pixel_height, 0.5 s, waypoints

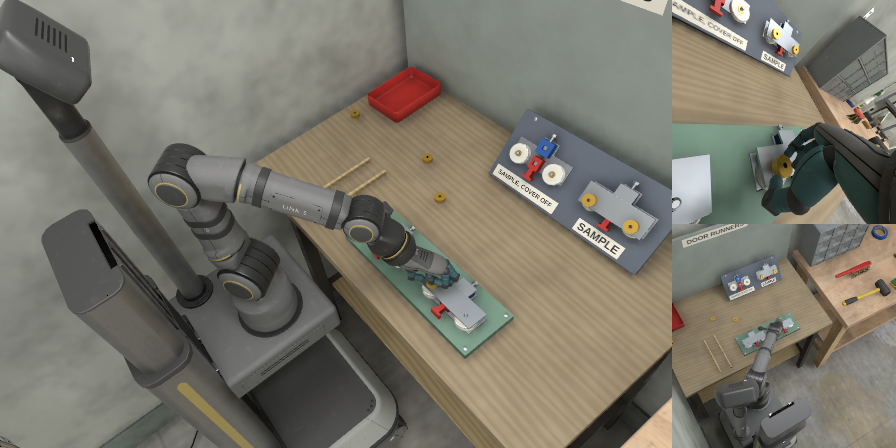R 35 851 521, -1 100 1, 95 1 -31, 16, tips 14 19 90, 14 60 92, 6 37 62. Base. Camera 891, -13 77 62, 99 17 0

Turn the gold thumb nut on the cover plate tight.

R432283041500374499499t500500500i500500500m500500500 B500500500
